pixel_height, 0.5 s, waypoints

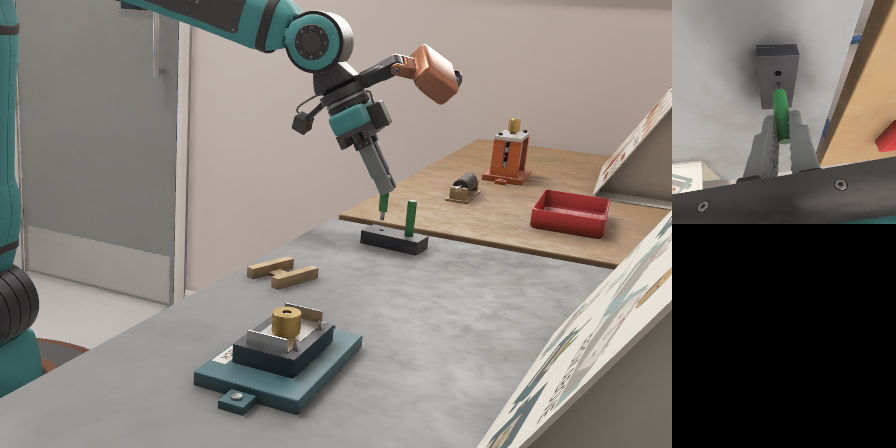R 89 217 1030, 49 86 -12, 24 -1 97, 12. Camera 307, 2 26 96, 100 -8 0

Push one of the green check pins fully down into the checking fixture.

R336219081501528502488
